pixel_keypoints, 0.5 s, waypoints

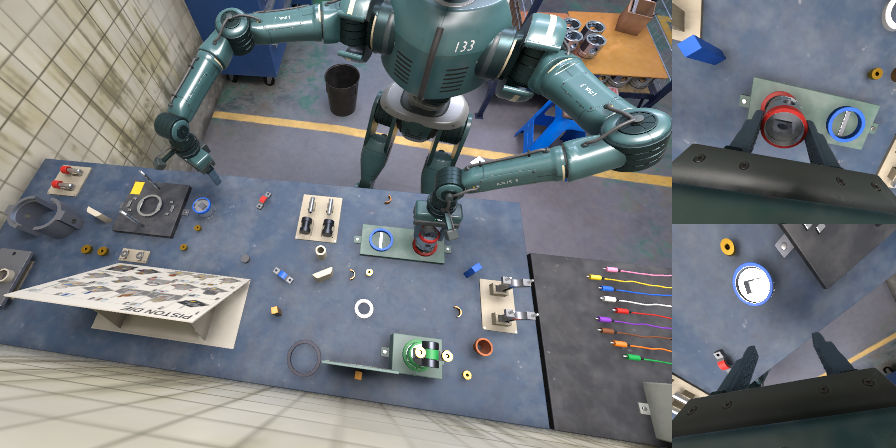R -400 -155 939, 3 40 91, -80 -54 26, 76. L 257 30 836, 3 57 82, -99 -10 11, 56. Base. Camera 1697, -4 -41 -91

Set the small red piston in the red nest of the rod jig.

R353388499382436500361413499 L602478516579515513604518514 B500500500
